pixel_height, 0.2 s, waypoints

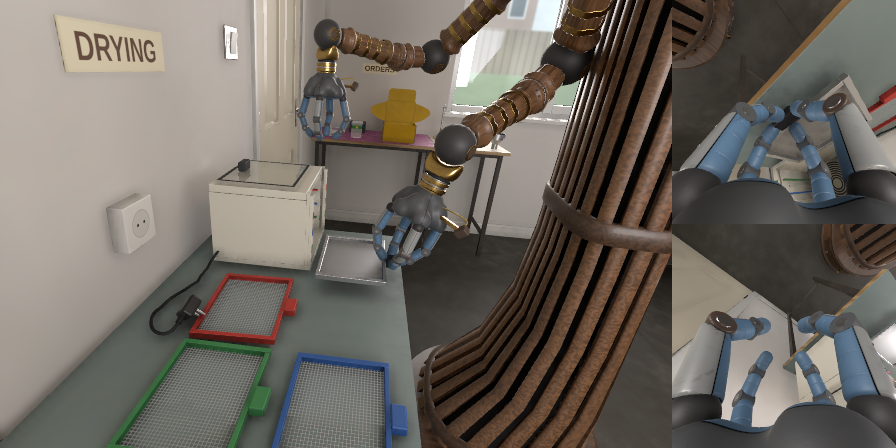R -29 197 1222, 0 100 0, -24 0 -97, 60, tips 0 -39 179, 40 0 179, 0 40 179, -40 0 179. L 157 397 768, -33 95 3, -11 -1 -99, 33, tips 0 26 177, 13 0 175, -2 -26 177, -24 0 177. Base. Camera 450, 2 39 92, 100 -6 0

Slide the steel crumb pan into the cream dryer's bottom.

R322132252500500500501t500500500i500500500m500500500r500500500 L391248050500500501485t500469479i463501471m506545466r540500469 B500500500
